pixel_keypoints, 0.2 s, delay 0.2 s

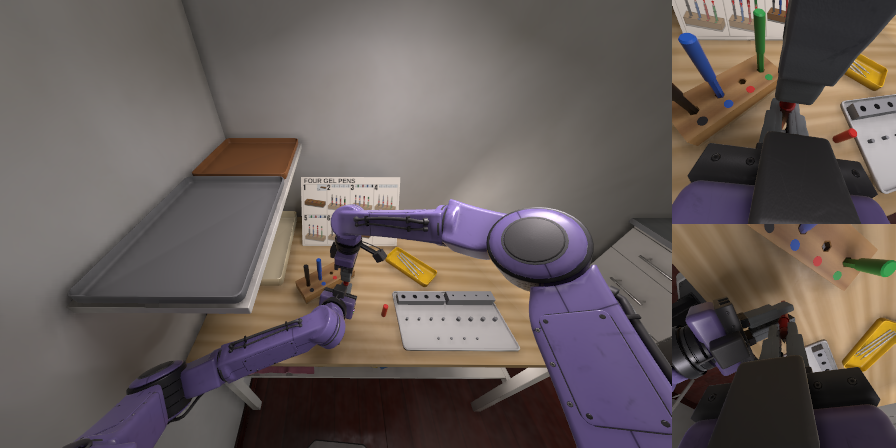R 32 152 669, 0 76 65, 29 -62 73, 11. L 32 203 714, 28 -16 95, 95 21 -24, 11. Base. Camera 1492, 0 -76 -65

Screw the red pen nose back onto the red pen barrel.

R511533499506575514513573485 L499622500512594502506592498 B500500500
